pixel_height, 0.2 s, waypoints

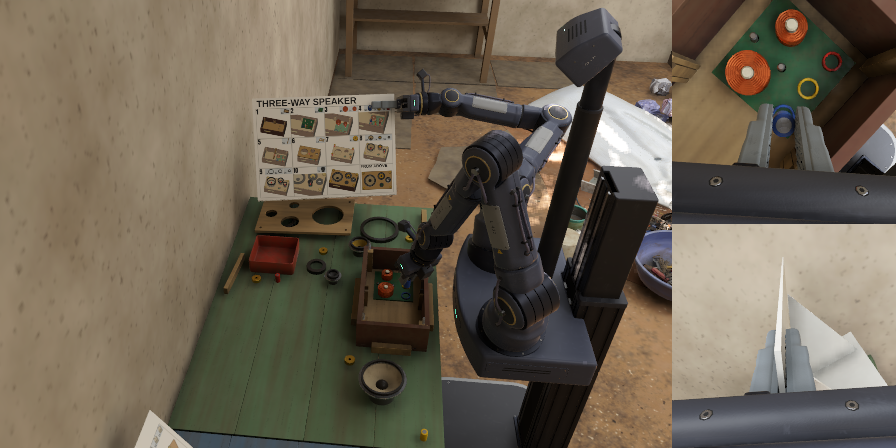R 122 842 1656, -100 0 -8, -7 50 86, 3. L 197 1126 1208, -20 93 32, 85 1 52, 17. Base. Camera 1209, 0 61 79, 100 -1 0

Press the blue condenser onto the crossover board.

R374104367499500500497 L405283063500501499483 B500500500
